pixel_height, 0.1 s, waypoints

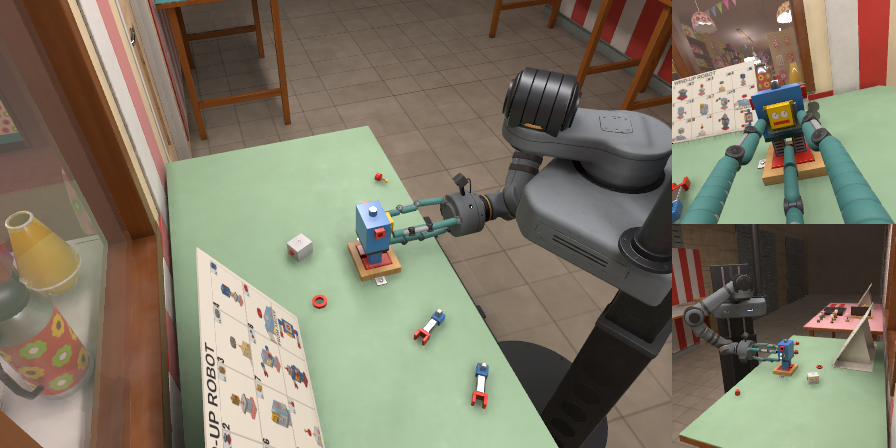R 107 792 774, -96 1 -27, -24 -50 83, 57. Base. Camera 881, -2 71 71, 100 3 0

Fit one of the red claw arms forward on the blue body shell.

R413223094500500500500 B500500500
